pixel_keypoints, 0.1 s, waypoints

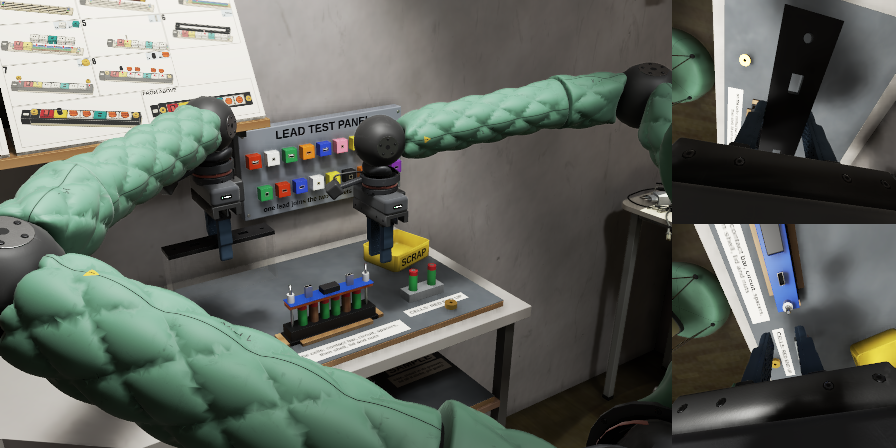R 80 51 1195, 3 92 38, -49 -32 81, 27. L -192 39 1093, 3 92 39, -49 -33 81, 41. Camera 656, -3 -92 -39

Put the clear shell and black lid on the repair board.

R527452497535551498521538498 L366516529368601525379622530
